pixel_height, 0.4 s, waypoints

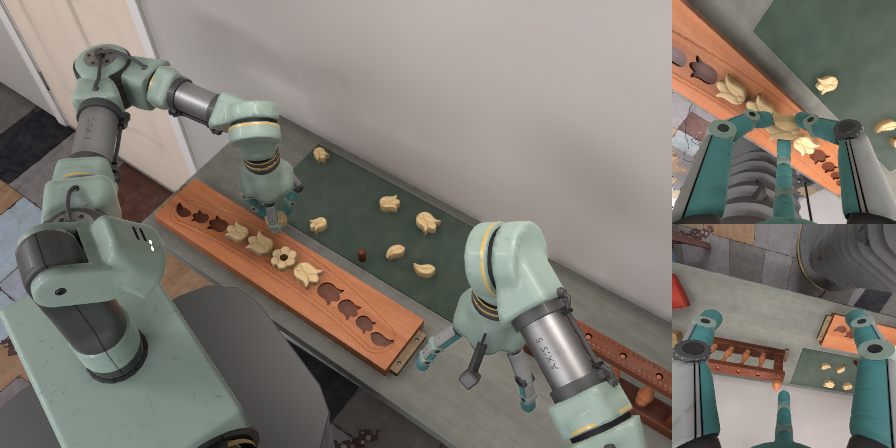R 136 882 410, 0 100 0, -58 0 82, 142, tips 0 -82 147, 71 41 147, -71 41 147. L -183 1033 770, 1 100 0, 81 0 59, 29, tips 0 23 146, 20 -11 146, -19 -11 146. Base. Camera 1134, -6 81 58, 100 7 0

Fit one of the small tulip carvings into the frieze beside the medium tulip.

R483355252 L214202094500548501485t500496499i496502499m504504498 B500500500
